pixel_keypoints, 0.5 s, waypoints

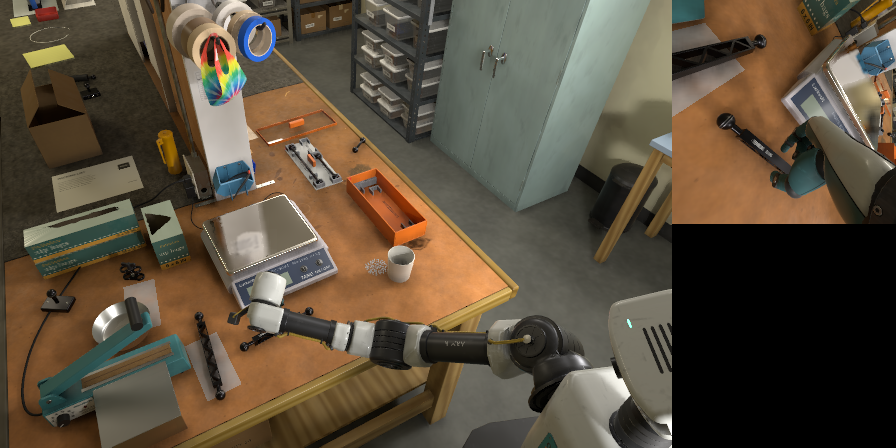R -162 268 1284, 32 75 58, -54 -35 76, 19, tips 15 23 124, 15 70 125, 6 43 74, -10 40 66, -22 39 59. Base. Camera 1120, 0 -72 -69

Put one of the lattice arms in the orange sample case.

R422609510443656512438647507t500500500i500500500m500500500r500500499l500500500 B500500500
